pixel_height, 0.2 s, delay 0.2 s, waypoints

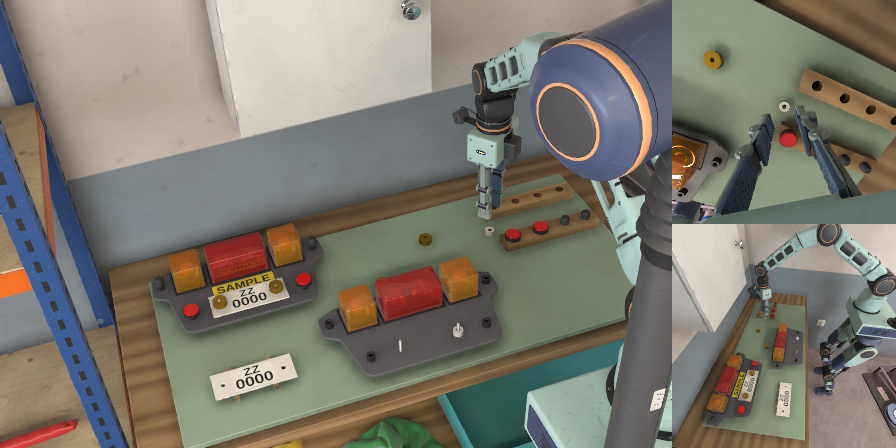R 215 1094 1332, 0 100 0, 56 -1 83, 32. Base. Camera 1187, -5 64 76, 100 8 0

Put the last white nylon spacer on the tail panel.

R490204085501501500500 B500500500
